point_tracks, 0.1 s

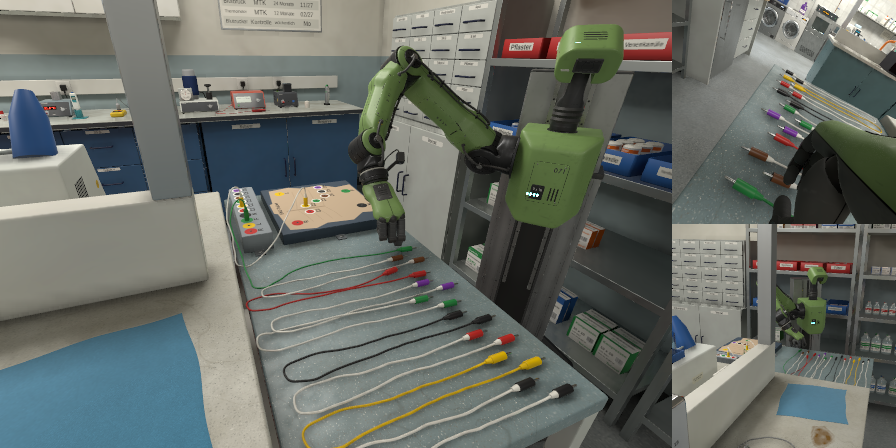R 128 41 771, 10 88 46, 23 43 -87, 6, tips 18 32 106, 18 62 108, 6 43 74, -10 40 66. Base. Camera 411, 1 -89 -45
0: (389.7, 192.3, 0.716)
1: (388.9, 238.2, 0.783)
2: (393.2, 243.7, 0.760)
3: (0.018, 0.032, 0.106)
4: (0.018, 0.062, 0.108)
5: (0.006, 0.043, 0.074)
6: (-0.010, 0.040, 0.066)
base: (0.000, 0.000, 0.000)

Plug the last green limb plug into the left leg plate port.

0: (391.7, 199.2, 0.727)
1: (392.7, 243.5, 0.795)
2: (396.8, 249.1, 0.772)
3: (0.018, 0.031, 0.106)
